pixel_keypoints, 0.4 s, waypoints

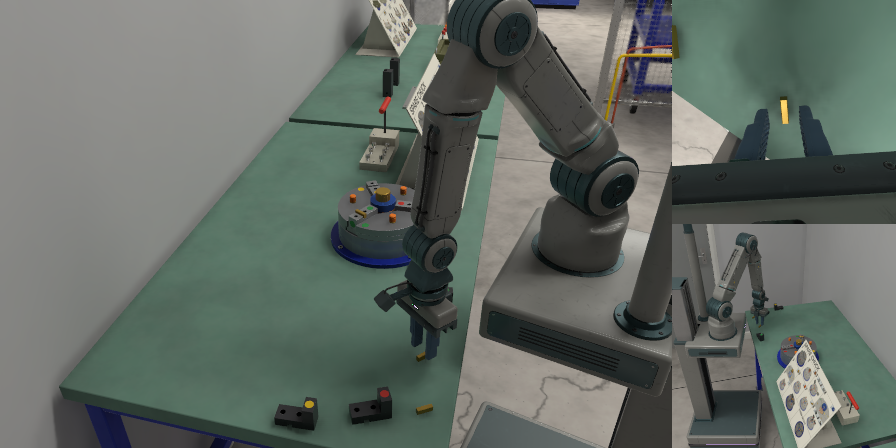R 161 223 1120, 4 84 55, -54 -44 72, 30. Base. Camera 1679, -4 -84 -55

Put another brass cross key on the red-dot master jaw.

R588614509594701508578676508 B500500500
